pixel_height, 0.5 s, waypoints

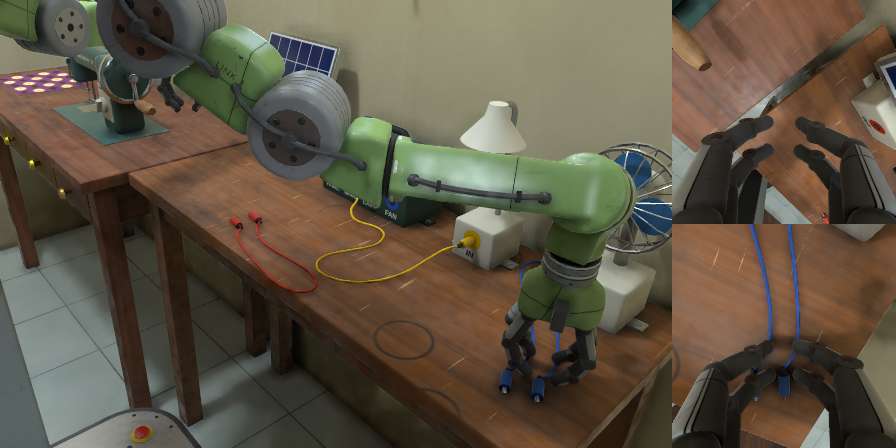R 277 498 568, 4 99 11, 93 1 -38, 19, tips 19 -18 146, 18 17 146, -18 18 146, -18 -18 146. L -326 386 1283, 3 100 6, 100 -3 4, 24, tips 18 20 147, 18 -20 147, -18 -20 147, -18 20 146. Base. Camera 522, 1 47 88, 100 -2 0

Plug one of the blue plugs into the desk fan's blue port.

R541366014500500500499t500501500m500499500r500501500 L187102135500500500501t500500500i500500501m500500501r500500501 B500500500
